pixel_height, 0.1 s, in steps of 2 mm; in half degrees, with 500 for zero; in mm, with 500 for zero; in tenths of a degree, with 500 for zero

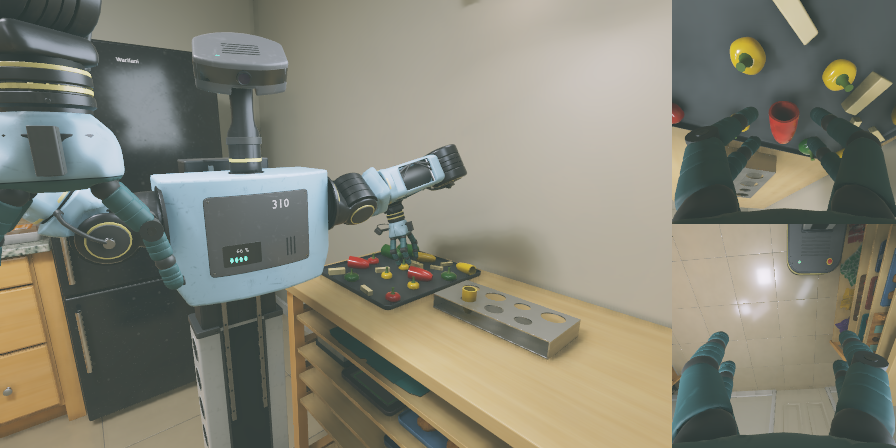R -208 111 265, 0 100 0, 84 0 54, 112, tips 19 -66 131, 19 66 131, -19 66 131, -19 -66 131. L 239 395 1134, 26 95 -16, 52 0 85, 53, tips 19 35 131, 19 -35 131, -19 -35 131, -19 35 131. Base. Camera 1330, 0 23 97, 100 1 0

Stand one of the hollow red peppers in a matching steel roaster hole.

R082283610 L406263457500502500501t500500500i500500499m500500500r500501500 B500500500
